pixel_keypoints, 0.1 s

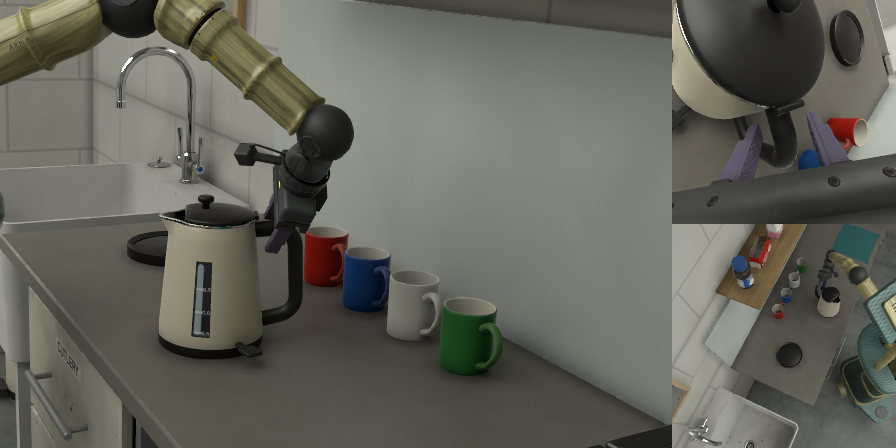R -94 8 1442, -36 57 74, -6 -80 59, 50. Camera 561, 6 -96 -26

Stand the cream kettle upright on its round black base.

R455450513430542516429500509
